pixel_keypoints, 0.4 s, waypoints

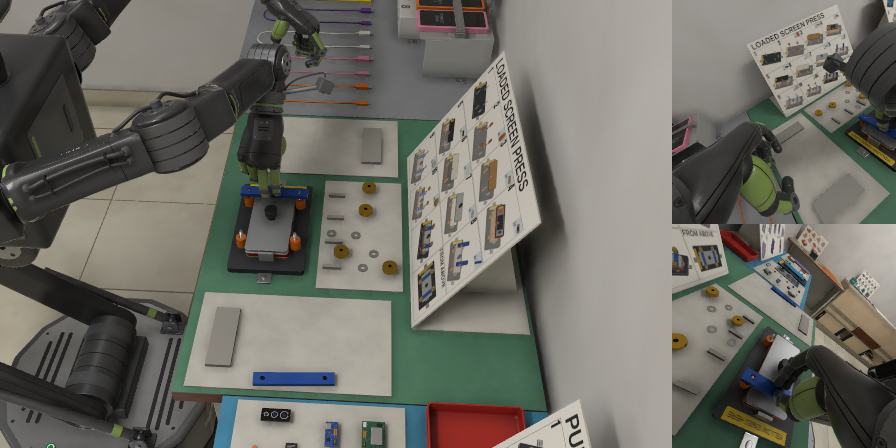R -115 -70 1267, 0 70 72, -11 71 -69, 5, tips 15 39 123, 23 58 124, 6 61 125, -10 43 56, -22 42 51. L -80 -312 1369, -9 88 47, -97 -18 17, 22, tips 16 -21 106, 17 -73 107, 6 -43 74, -10 -40 66, -21 -39 60. Base. Camera 934, 1 -69 -73

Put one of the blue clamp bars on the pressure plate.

R434372505438441504437452507t501509496i500498499m500494498r500500500l500500500 L463173500448263500470269500t500501499i500499500m500500500r500500500l500500500 B500500500
